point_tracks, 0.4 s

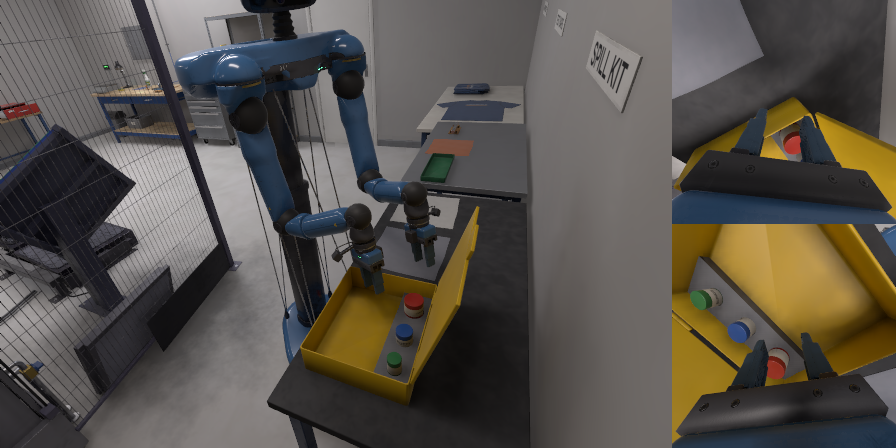R 114 185 1002, 23 92 32, -45 -19 87, 47. L 285 115 1076, 22 92 33, 45 20 -87, 47. Base. Camera 1702, -10 -84 -54
0: (364.8, 248.8, 0.963)
1: (379.3, 288.6, 0.972)
2: (366.9, 280.8, 1.031)
10: (418.1, 224.4, 1.037)
11: (430.6, 261.7, 1.047)
12: (416.4, 255.6, 1.105)
base: (0.000, 0.000, 0.000)

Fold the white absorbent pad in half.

0: (364.7, 248.4, 0.964)
1: (379.2, 288.2, 0.973)
2: (366.8, 280.4, 1.032)
10: (418.0, 224.2, 1.038)
11: (430.5, 261.4, 1.048)
12: (416.4, 255.3, 1.106)
base: (-0.042, 0.023, 0.244)
